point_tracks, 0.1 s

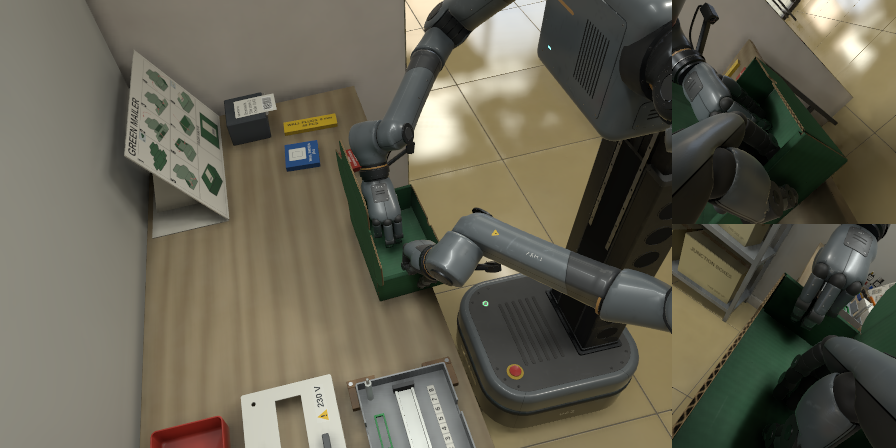R 124 19 1225, 12 65 75, 14 74 -66, 24, tips 18 27 123, 25 68 124, 6 68 125, -13 40 66. L 174 114 1110, -6 68 74, 23 73 -65, 4, tips 16 -40 123, 25 -61 123, 6 -60 123, -14 -43 56. Base. Camera 1776, -12 -64 -76
0: (387.3, 194.9, 1.135)
1: (387.9, 223.9, 1.240)
2: (391.8, 238.6, 1.211)
3: (0.018, 0.027, 0.123)
4: (0.025, 0.068, 0.124)
5: (0.006, 0.068, 0.125)
6: (-0.013, 0.040, 0.066)
10: (431.3, 240.5, 1.022)
11: (422.0, 283.2, 1.102)
12: (418.2, 274.1, 1.118)
13: (0.016, -0.040, 0.123)
14: (0.025, -0.061, 0.123)
15: (0.006, -0.060, 0.123)
16: (-0.014, -0.043, 0.056)
base: (0.000, 0.000, 0.000)

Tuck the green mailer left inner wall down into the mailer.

0: (386.7, 195.8, 1.139)
1: (387.4, 224.6, 1.244)
2: (391.5, 239.8, 1.214)
3: (0.016, 0.025, 0.124)
6: (-0.013, 0.040, 0.067)
10: (430.0, 241.4, 1.024)
11: (421.7, 283.0, 1.107)
12: (418.5, 275.3, 1.119)
13: (0.022, -0.074, 0.105)
14: (0.024, -0.048, 0.118)
15: (0.006, -0.049, 0.117)
16: (-0.014, -0.043, 0.057)
base: (0.001, 0.000, 0.000)
